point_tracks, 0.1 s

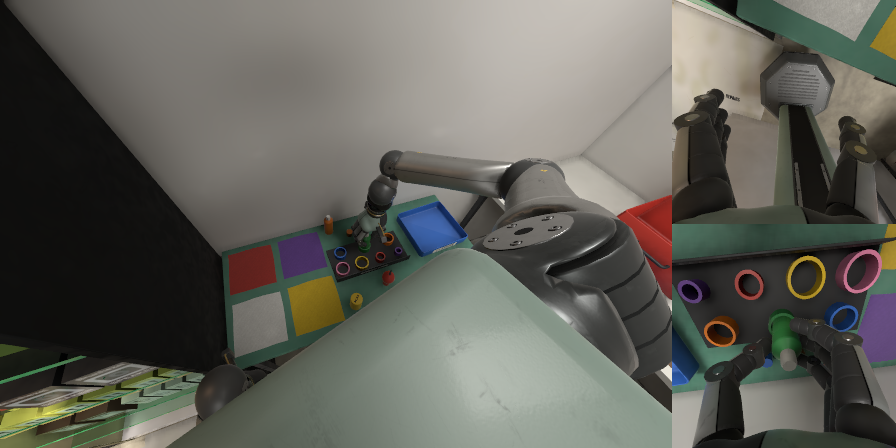R 109 47 851, -8 59 81, -95 21 -24, 29, tips 0 -22 144, 23 15 145, 0 25 147, -23 15 145. L -181 404 577, 0 58 82, 83 -45 32, 126, tips 0 76 145, 23 -74 147, 0 -74 147, -23 -74 147. Base. Camera 805, 0 -58 -82
0: (372.8, 215.5, 0.754)
1: (372.1, 234.8, 0.857)
2: (359.4, 237.8, 0.845)
3: (0.000, -0.022, 0.144)
4: (0.023, 0.015, 0.145)
5: (0.000, 0.025, 0.147)
6: (-0.023, 0.015, 0.145)
10: (243.6, 391.5, 0.479)
11: (286.6, 372.0, 0.600)
12: (229.6, 413.3, 0.554)
13: (0.000, 0.076, 0.145)
14: (0.023, -0.074, 0.147)
15: (0.000, -0.074, 0.147)
16: (-0.023, -0.074, 0.147)
base: (0.000, 0.000, 0.000)

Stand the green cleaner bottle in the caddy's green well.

0: (372.9, 215.5, 0.754)
1: (372.3, 234.7, 0.857)
2: (359.3, 237.8, 0.845)
3: (0.000, -0.023, 0.144)
5: (0.000, 0.026, 0.147)
10: (243.6, 391.5, 0.479)
11: (286.7, 372.0, 0.600)
12: (229.6, 413.3, 0.554)
